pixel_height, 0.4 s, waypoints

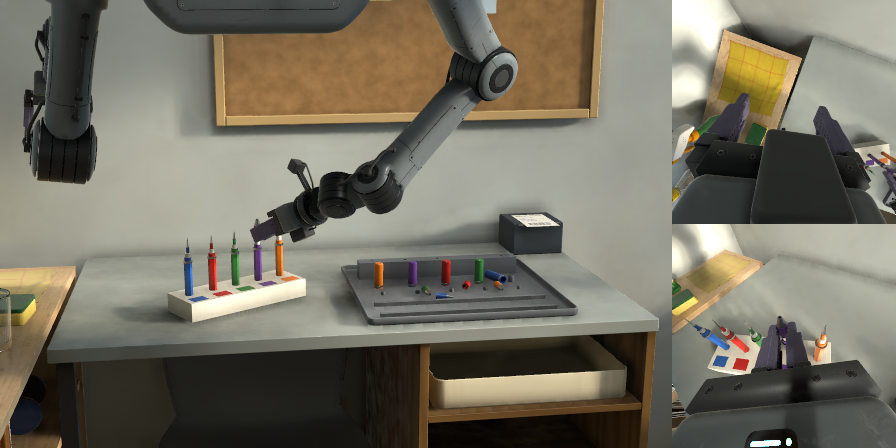R -147 444 1822, -72 46 52, 59 0 81, 13. L -547 253 1868, -24 90 37, 94 13 30, 94. Base. Camera 579, 0 23 97, 100 0 0

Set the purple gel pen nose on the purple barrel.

R261234131500500499515 L055132326500500500500 B500500500
